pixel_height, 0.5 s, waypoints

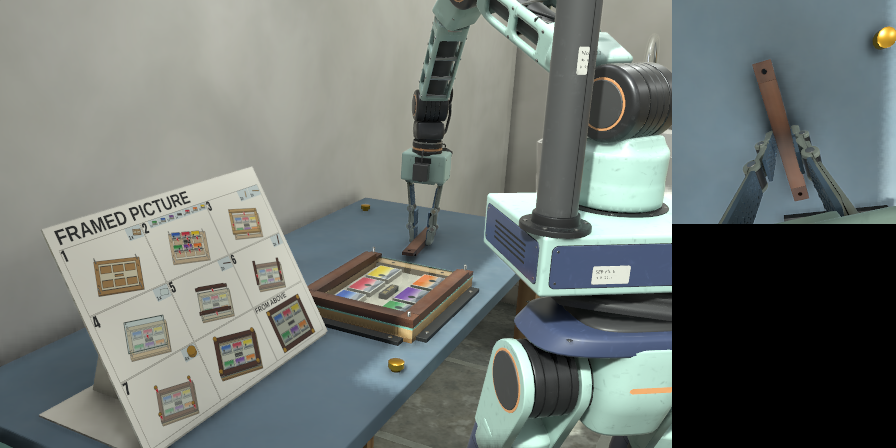R 198 488 1549, -1 100 0, 93 1 -37, 23. Base. Camera 516, 1 29 96, 100 -2 0

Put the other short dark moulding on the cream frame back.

R421211097501442500489
